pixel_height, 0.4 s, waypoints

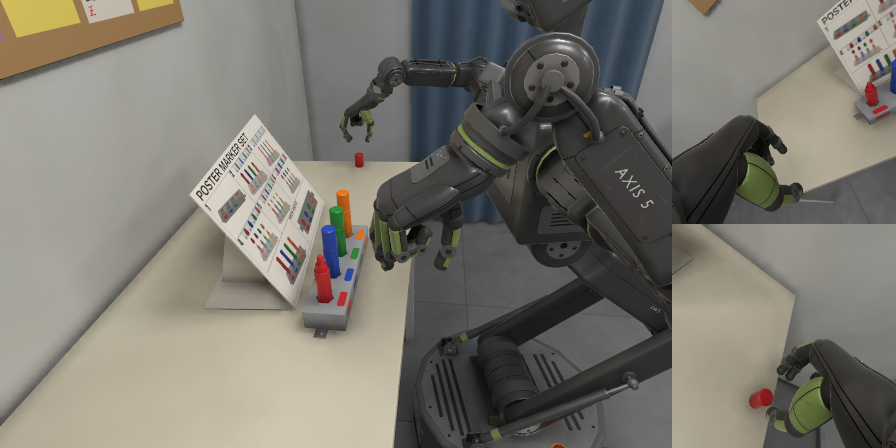R 27 500 1286, 0 100 1, -94 -1 35, 43, tips 15 17 124, 24 76 125, 7 76 125, -10 40 66, -21 39 59. L 61 297 388, 0 100 0, 100 0 -9, 27, tips 15 -17 125, 15 -75 125, 6 -44 74, -10 -41 66, -21 -39 59. Base. Camera 599, -4 53 85, 100 8 0

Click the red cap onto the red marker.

R357139089500500500499t500500500i500500500m500499500r500500500l500500500 L412259301t500500500i500499500m500500500r500500500l500500500 B500500500
